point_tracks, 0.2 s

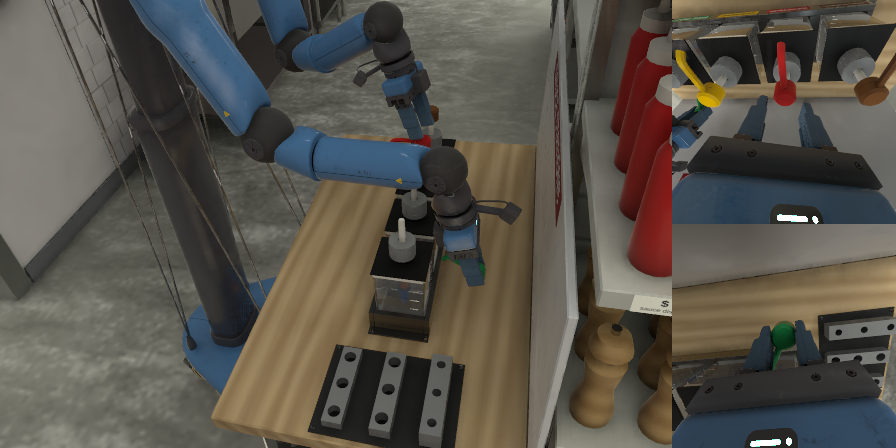R 247 83 1023, 36 75 56, -21 65 -73, 32. L 174 -200 1185, 38 80 46, 50 -60 62, 45. Base. Camera 920, -10 -75 -65
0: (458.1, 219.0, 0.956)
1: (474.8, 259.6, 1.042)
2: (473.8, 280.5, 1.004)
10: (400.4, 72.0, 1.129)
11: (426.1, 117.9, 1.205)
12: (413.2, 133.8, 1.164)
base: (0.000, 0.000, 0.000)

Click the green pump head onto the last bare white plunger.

0: (449.5, 188.8, 0.924)
1: (466.3, 235.0, 1.008)
2: (466.4, 250.3, 0.979)
10: (400.3, 71.9, 1.129)
11: (426.1, 117.8, 1.205)
12: (413.2, 133.7, 1.164)
